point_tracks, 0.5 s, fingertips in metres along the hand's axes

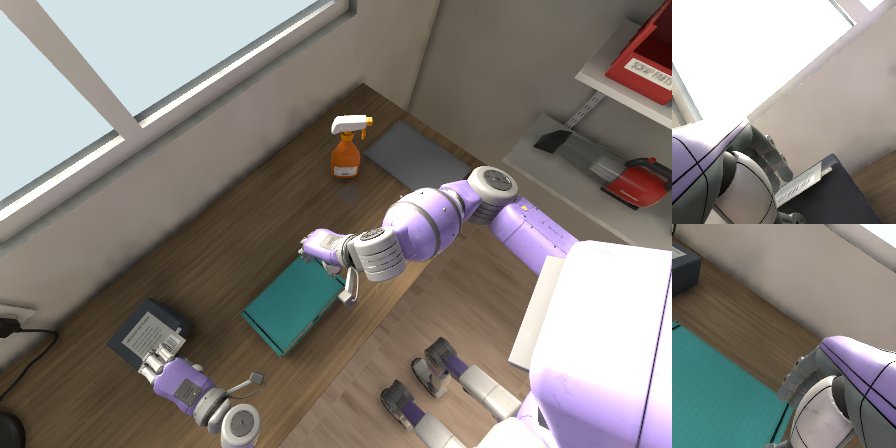R -35 91 668, -6 46 88, -80 -55 23, 44, tips 15 18 124, 21 76 125, 4 77 125, -12 77 121. L -349 276 636, -66 -11 74, 54 62 57, 32, tips 15 -23 124, 21 -70 125, 4 -71 125, -13 -71 122. Base. Camera 1577, 1 -40 -92
0: (320.4, 242.1, 0.561)
1: (330.8, 272.6, 0.660)
2: (308.1, 255.9, 0.675)
3 thumb: (0.015, 0.018, 0.124)
4 index: (0.021, 0.076, 0.125)
5 middle: (0.004, 0.077, 0.125)
6 ring: (-0.012, 0.077, 0.121)
10: (186.3, 382.3, 0.547)
11: (180.0, 358.1, 0.651)
12: (159.1, 348.9, 0.621)
13 thumb: (0.015, -0.023, 0.124)
14 index: (0.021, -0.070, 0.125)
15 middle: (0.004, -0.071, 0.125)
16 ring: (-0.013, -0.071, 0.122)
base: (0.000, 0.000, 0.000)

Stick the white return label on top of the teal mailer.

0: (320.6, 242.2, 0.561)
1: (330.9, 272.6, 0.660)
2: (308.2, 256.0, 0.674)
4 index: (0.021, 0.076, 0.126)
5 middle: (0.004, 0.076, 0.125)
6 ring: (-0.013, 0.077, 0.122)
10: (184.9, 381.2, 0.547)
11: (177.1, 356.5, 0.649)
12: (159.6, 348.8, 0.624)
13 thumb: (0.015, -0.027, 0.124)
14 index: (0.021, -0.066, 0.125)
15 middle: (0.004, -0.066, 0.125)
16 ring: (-0.013, -0.064, 0.122)
